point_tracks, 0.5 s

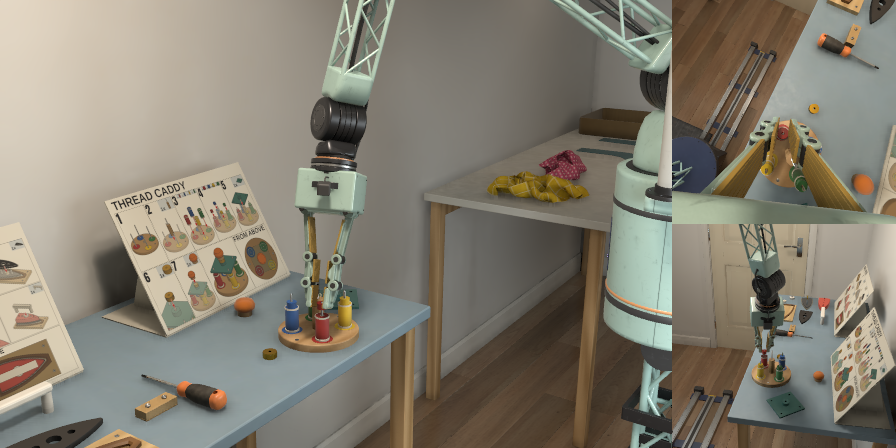R -30 138 1614, -10 99 -3, -94 -9 32, 19. Base. Camera 713, -1 -96 -29
0: (325.9, 232.6, 1.617)
1: (329.2, 295.8, 1.607)
2: (310.0, 293.5, 1.620)
base: (0.000, 0.000, 0.000)

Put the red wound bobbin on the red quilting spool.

0: (326.2, 240.0, 1.621)
1: (327.9, 302.9, 1.613)
2: (311.5, 300.8, 1.623)
